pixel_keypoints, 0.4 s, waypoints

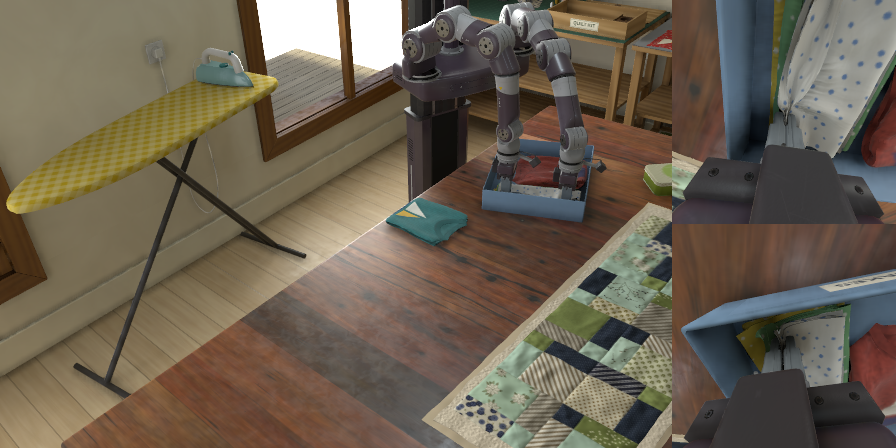R 551 -102 2166, 9 83 56, 37 -55 75, 7. L 719 -67 2090, 8 83 56, 37 -54 75, 4. Base. Camera 1214, -9 -82 -56

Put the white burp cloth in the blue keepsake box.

R670406500666461495669448505 L731420501727466503726474499 B500500500
